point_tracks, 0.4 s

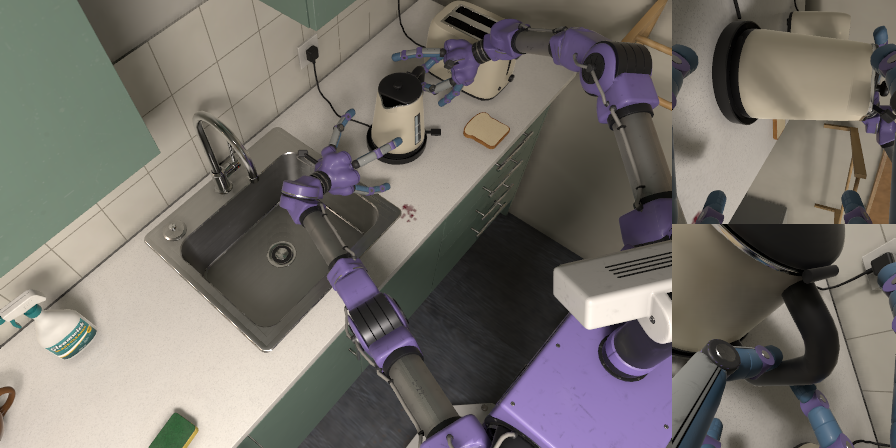R 246 -415 1545, -73 23 64, 11 -89 45, 16, tips 0 -15 178, 116 0 177, 0 20 178, -115 0 177. L 86 -197 1443, 66 -49 58, -44 -87 -23, 195, tips 0 110 179, 110 0 179, 0 -110 179, -110 0 179. Camera 1262, -7 -52 -85
0: (456.3, 62.5, 1.468)
1: (419.6, 84.7, 1.537)
2: (420.1, 75.1, 1.553)
3: (0.000, -0.015, 0.178)
4: (0.116, 0.000, 0.177)
5: (0.000, 0.020, 0.178)
6: (-0.115, 0.000, 0.177)
10: (338.0, 169.3, 1.373)
11: (349.7, 113.8, 1.418)
12: (383.6, 185.5, 1.468)
13: (0.000, 0.110, 0.179)
14: (0.110, 0.000, 0.179)
15: (0.000, -0.110, 0.179)
16: (-0.110, 0.000, 0.179)

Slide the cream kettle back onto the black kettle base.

0: (458.1, 62.5, 1.466)
1: (421.3, 82.8, 1.538)
2: (421.7, 76.9, 1.548)
3: (0.000, -0.013, 0.176)
5: (0.000, 0.016, 0.175)
6: (-0.116, 0.000, 0.176)
10: (334.2, 172.7, 1.371)
11: (346.1, 117.0, 1.415)
12: (380.2, 188.7, 1.465)
14: (0.109, 0.000, 0.179)
15: (0.000, -0.109, 0.179)
16: (-0.109, -0.001, 0.179)
